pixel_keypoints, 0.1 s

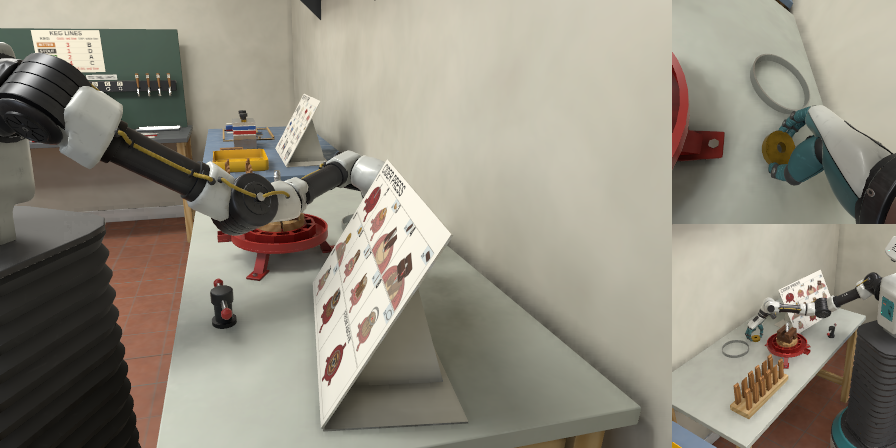R 97 46 1204, 0 94 33, 30 -31 90, 48, tips 15 15 124, 24 78 125, 6 79 125, -9 41 58, -21 40 53. Base. Camera 454, 0 -94 -33

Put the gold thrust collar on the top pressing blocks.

R539456499535531505540520494t502523495i499489498m500487497r499501498l500501499 B500500500
